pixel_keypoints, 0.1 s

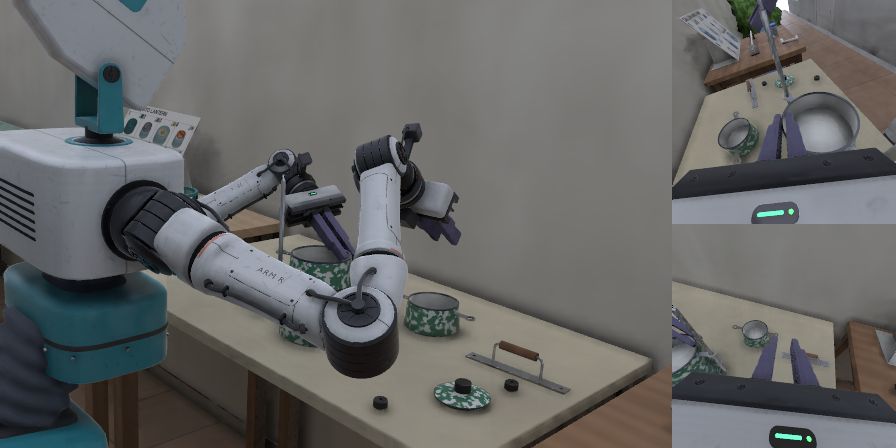R 184 17 1295, 47 41 78, 79 20 -58, 25. L 22 62 1491, 50 71 -50, -82 21 -53, 9. Base. Camera 588, 6 -97 -25

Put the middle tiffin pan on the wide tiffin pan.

R580467500 L480483500500552497519544503 B500500500
